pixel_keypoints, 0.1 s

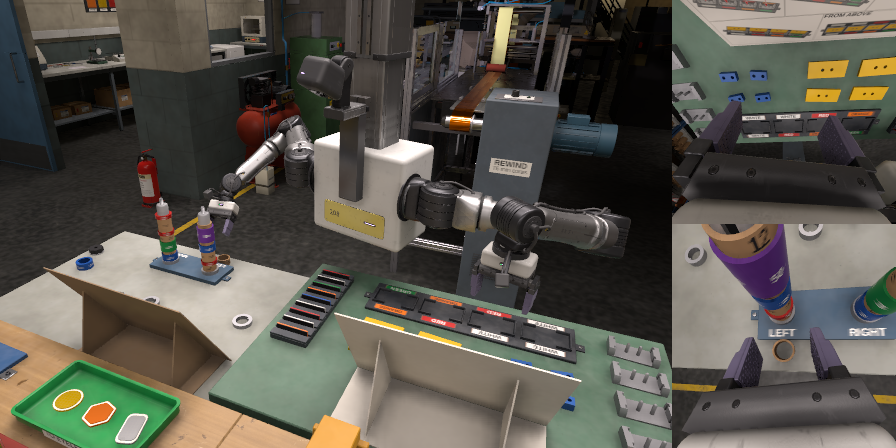R -416 22 1611, -20 93 -31, -97 -13 23, 60. L 338 147 941, -1 90 44, -80 -27 53, 94. Base. Camera 865, 2 -90 -44

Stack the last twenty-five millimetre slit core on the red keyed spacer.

R395479512396528512376524513 L674529500 B500500500
